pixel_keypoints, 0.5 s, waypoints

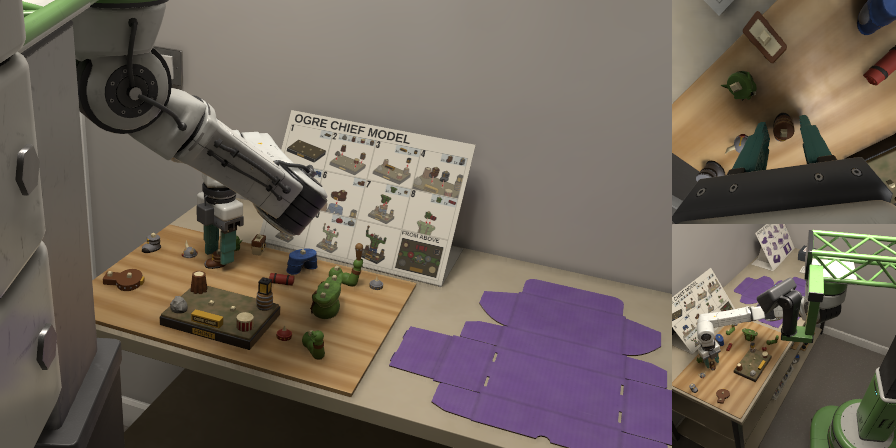R -239 58 1632, -7 90 43, 69 36 -63, 44. Base. Camera 1651, 7 -90 -43

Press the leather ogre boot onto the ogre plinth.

R384463501375535500392551502 B500500500
